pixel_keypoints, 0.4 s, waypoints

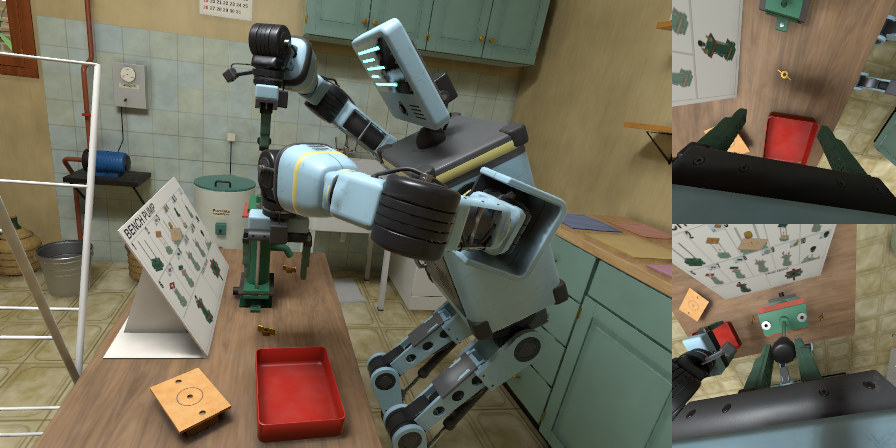R -163 -190 917, -11 94 32, -14 -33 93, 30. L -120 94 799, -11 94 33, 98 6 17, 100. Base. Camera 537, 11 -94 -32

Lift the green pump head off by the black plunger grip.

R429298642426370654427368621 L443484500468571499411568501 B500500500
